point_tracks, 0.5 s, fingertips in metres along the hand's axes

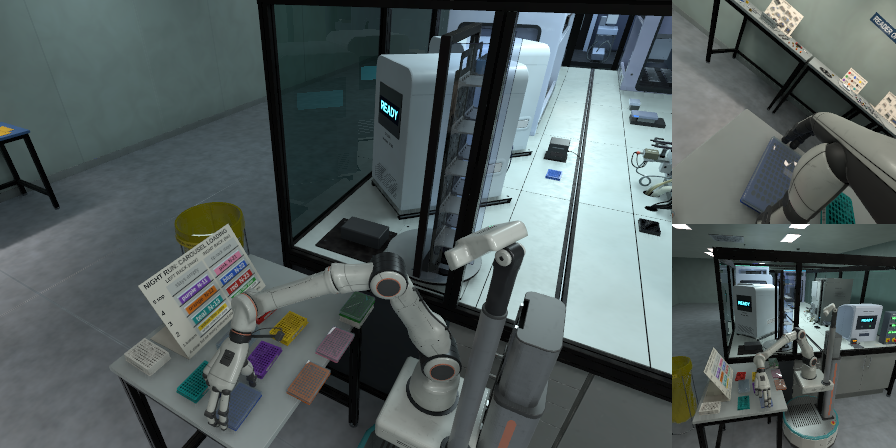R -292 524 1177, 1 85 52, -45 47 -76, 126, tips 21 -7 176, 34 140 178, 9 141 178, -15 59 84, -31 58 76. Base. Camera 1094, -1 -85 -53
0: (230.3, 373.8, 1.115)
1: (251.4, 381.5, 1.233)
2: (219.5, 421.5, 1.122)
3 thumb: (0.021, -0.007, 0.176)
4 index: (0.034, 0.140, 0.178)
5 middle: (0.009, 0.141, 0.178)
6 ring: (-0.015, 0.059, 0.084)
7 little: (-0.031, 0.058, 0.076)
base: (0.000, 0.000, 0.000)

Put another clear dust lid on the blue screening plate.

0: (253.1, 387.1, 1.078)
1: (272.2, 395.9, 1.190)
2: (243.0, 433.6, 1.092)
3 thumb: (0.021, -0.002, 0.177)
4 index: (0.034, 0.138, 0.178)
5 middle: (0.009, 0.138, 0.178)
6 ring: (-0.015, 0.060, 0.084)
7 little: (-0.030, 0.058, 0.077)
